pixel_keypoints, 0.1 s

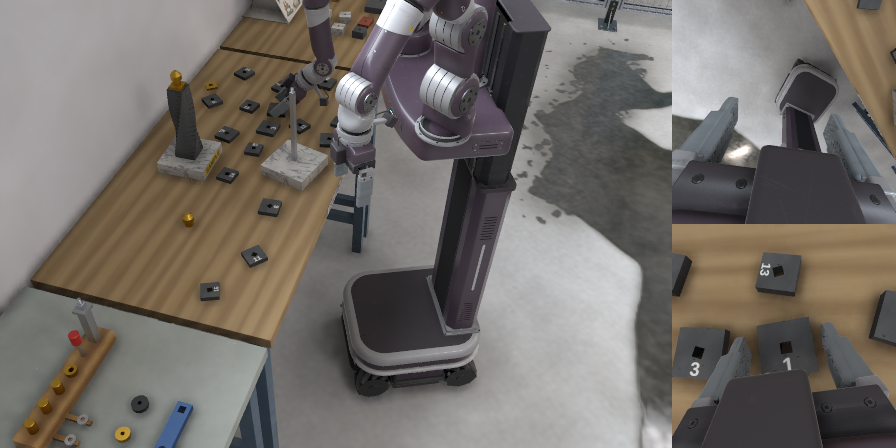R -185 -378 2072, -68 45 58, 13 -70 70, 78. L 33 -82 1360, -3 71 71, -43 -65 63, 94. Base. Camera 1224, 2 -71 -71

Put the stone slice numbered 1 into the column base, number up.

R465291502437337502443311502 L518372500 B500500500
